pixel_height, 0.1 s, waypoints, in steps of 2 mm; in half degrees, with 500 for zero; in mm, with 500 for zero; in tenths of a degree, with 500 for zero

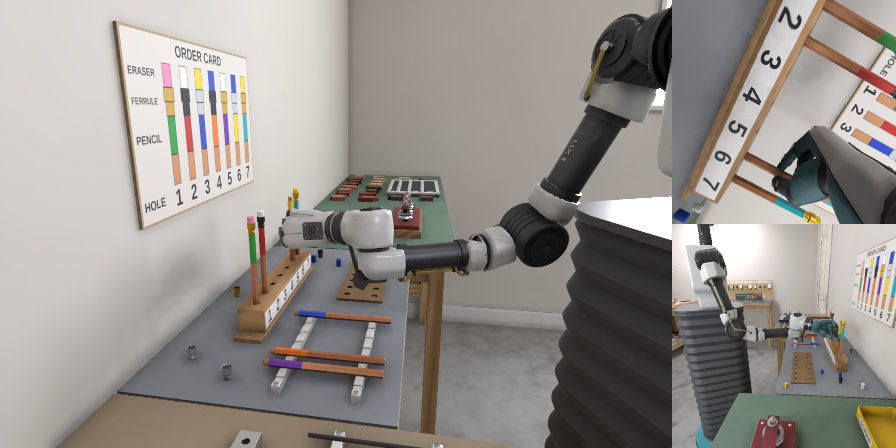R -97 263 898, -33 20 92, -94 -1 -33, 0, tips 16 36 124, 16 58 126, 7 44 67, -10 42 59, -21 41 53. Base. Camera 1254, 0 26 97, 100 1 0

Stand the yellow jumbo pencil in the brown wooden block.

R291238490500500500500m500500500r500499499l501499500 B500500500
